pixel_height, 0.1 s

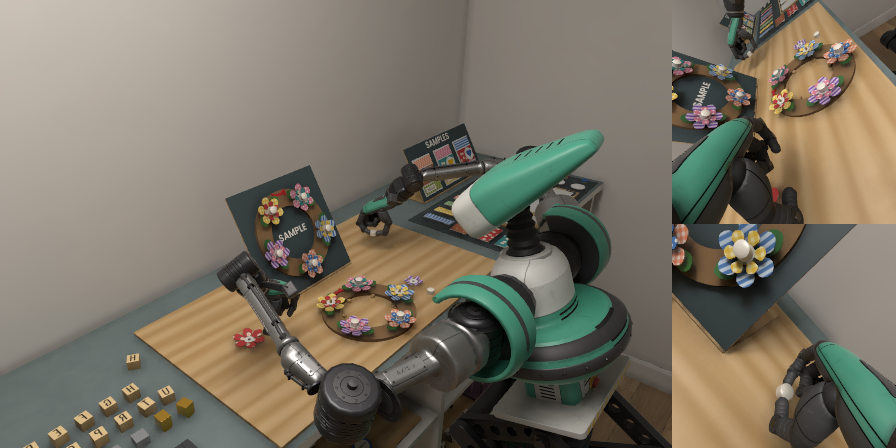R 95 766 1433, 0 100 1, -90 -1 44, 6, tips 17 31 106, 18 61 108, 6 43 69, -10 41 61, -21 40 55. L -131 734 970, 1 100 2, -45 2 -89, 29, tips 16 -17 107, 16 -76 107, 7 -44 74, -9 -40 66, -21 -39 59. Base. Camera 829, -1 45 89, 100 2 0

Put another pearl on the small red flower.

R381243062499510499498t500501499i500497499m500500500r500500500l500500500 L282324095500500500499t499500500i500500500m500500499r500500500l500500500 B500500500
